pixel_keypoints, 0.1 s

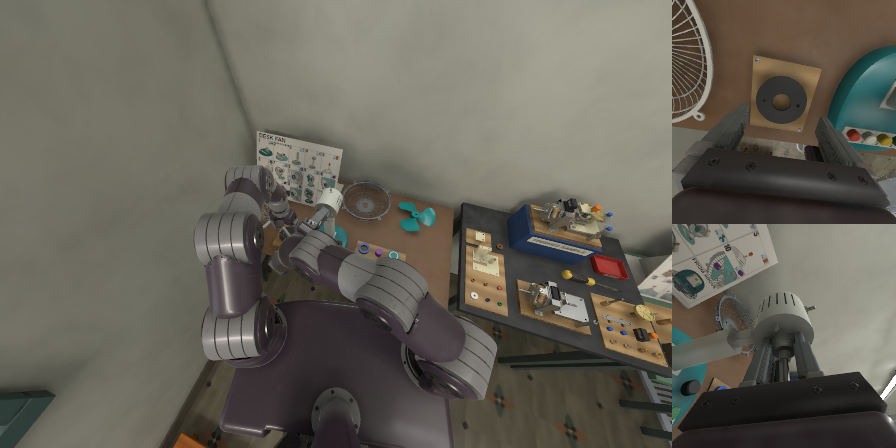R -43 -35 796, 56 -68 48, 13 -50 -86, 29. L -211 20 968, 0 56 83, 95 27 -18, 94. Base. Camera 901, 0 -55 -84

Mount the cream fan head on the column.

R466521508487491511488478499 L445480500463511500439500500 B500500500
